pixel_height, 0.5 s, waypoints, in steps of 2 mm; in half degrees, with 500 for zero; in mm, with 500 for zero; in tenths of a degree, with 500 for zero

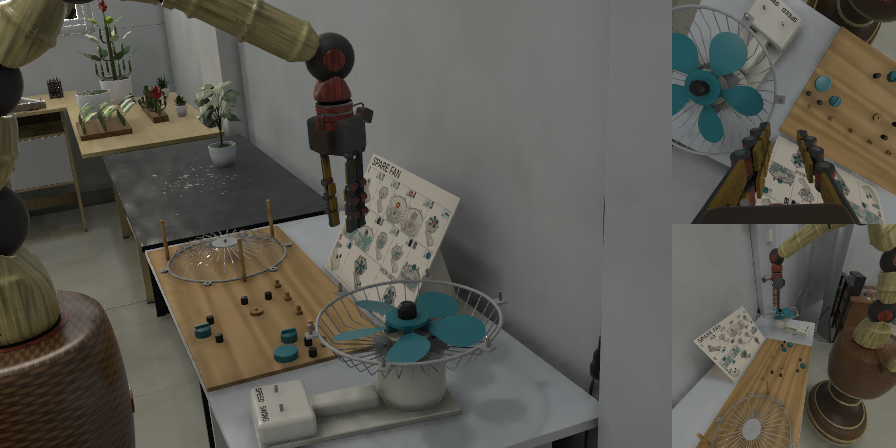R -24 457 1328, 1 100 -1, -80 1 60, 35. Base. Camera 1476, -3 33 94, 100 8 0

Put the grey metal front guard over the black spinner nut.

R289189510501472501496 B500500500
